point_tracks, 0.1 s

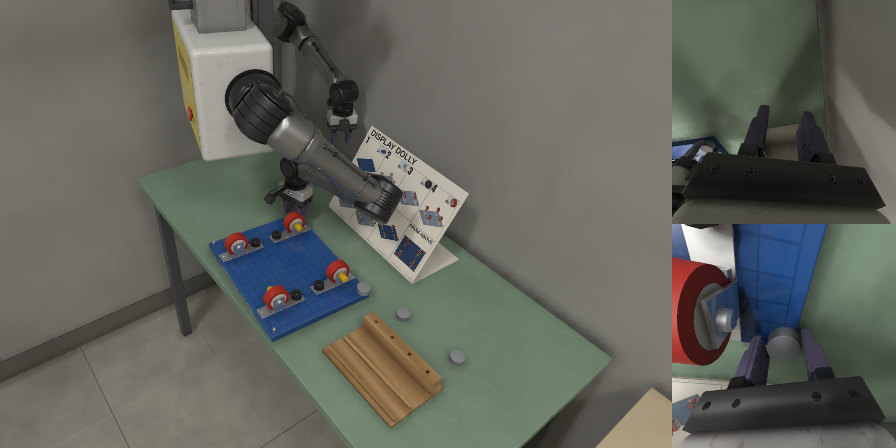R -128 -41 1631, -6 77 64, -80 -42 43, 42. L 16 -291 1777, -6 77 63, 98 -8 19, 36. Base. Camera 1052, 6 -77 -63
0: (294.9, 178.9, 1.554)
1: (302.1, 214.1, 1.617)
2: (286.9, 206.2, 1.644)
10: (341.9, 106.9, 1.701)
11: (347.5, 138.3, 1.783)
12: (331.7, 139.1, 1.772)
base: (0.000, 0.000, 0.000)

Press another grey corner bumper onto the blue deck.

0: (294.8, 178.5, 1.554)
1: (302.8, 214.3, 1.615)
2: (286.3, 205.6, 1.645)
10: (342.0, 106.9, 1.701)
11: (347.7, 138.3, 1.783)
12: (331.8, 139.1, 1.772)
